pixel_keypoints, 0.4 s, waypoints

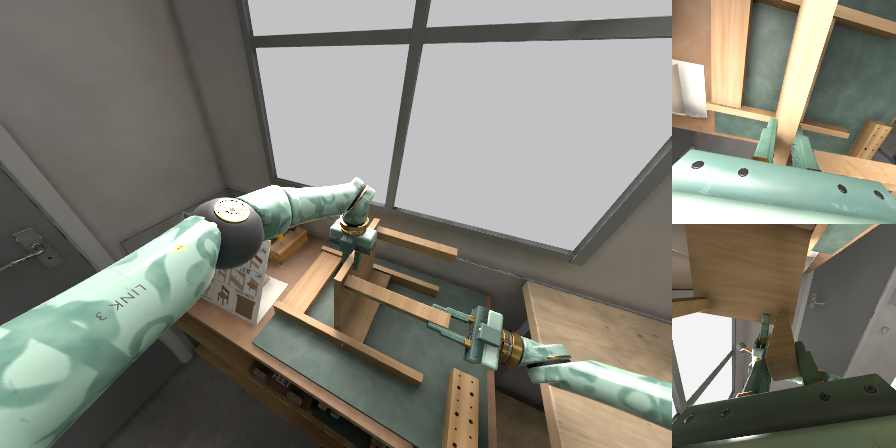R 225 212 508, -89 -28 36, -43 80 -42, 32. L 43 109 626, 0 81 59, 89 28 -37, 20. Base. Head 3 36. Camera 734, 0 -81 -59

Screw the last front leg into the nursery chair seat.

R658676503597634519598645488 L517505501518558505511555493 B500500500
